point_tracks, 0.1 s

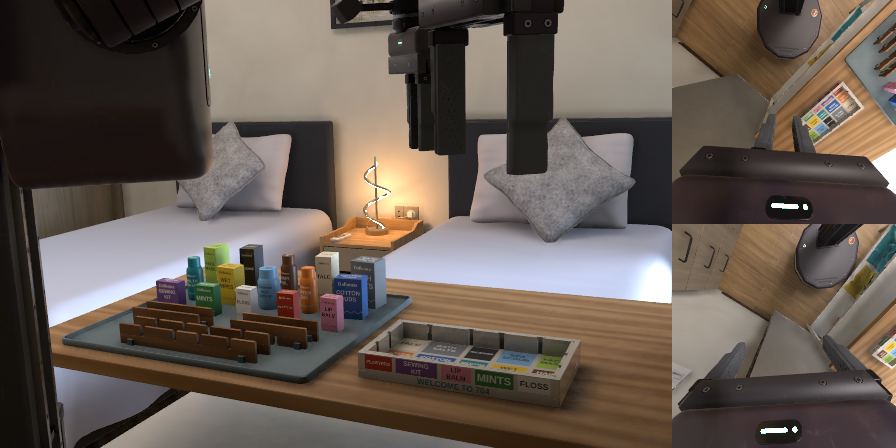R 91 -50 471, 4 98 19, -20 -18 96, 110. L 98 -96 858, 4 98 19, -21 -18 96, 24. Base. Camera 448, -4 -98 -19
0: (482.6, -61.1, 0.448)
1: (529.8, 152.0, 0.408)
2: (446.7, 135.7, 0.533)
10: (420.4, 28.6, 0.836)
11: (416.1, 136.7, 0.879)
12: (428.4, 139.3, 0.837)
base: (0.000, 0.000, 0.000)

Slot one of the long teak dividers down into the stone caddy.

0: (486.0, -59.7, 0.447)
1: (533.5, 154.1, 0.407)
2: (449.3, 137.2, 0.532)
10: (422.1, 31.3, 0.836)
11: (416.2, 140.0, 0.876)
12: (430.4, 141.7, 0.834)
